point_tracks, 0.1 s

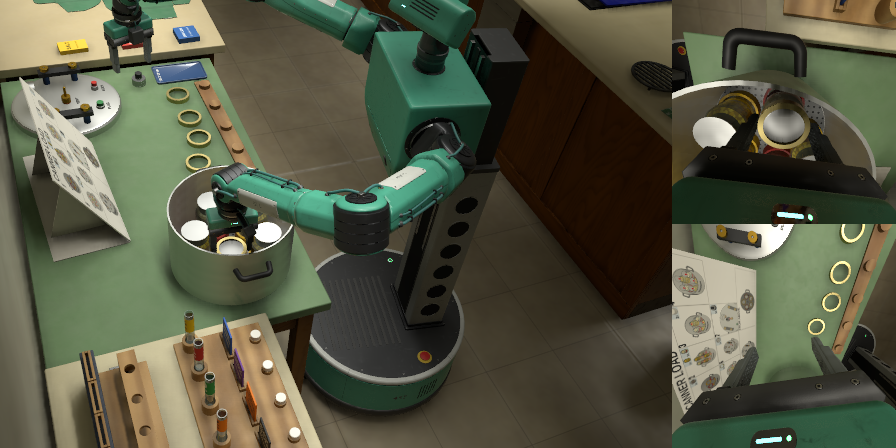R -522 -414 1786, -12 69 72, 73 -43 53, 79. L -247 56 1648, -12 69 71, -94 15 -30, 72. Base. Camera 1392, 12 -69 -71
0: (126.8, 19.1, 1.700)
1: (113.8, 67.1, 1.760)
2: (148.1, 55.4, 1.812)
10: (231.0, 210.9, 1.563)
11: (210.9, 249.9, 1.634)
12: (249.5, 243.6, 1.662)
base: (0.000, 0.000, 0.000)

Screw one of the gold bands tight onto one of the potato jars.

0: (126.8, 19.1, 1.700)
1: (113.9, 67.1, 1.760)
2: (148.1, 55.4, 1.812)
10: (231.0, 211.4, 1.564)
11: (213.0, 250.0, 1.637)
12: (247.4, 244.4, 1.662)
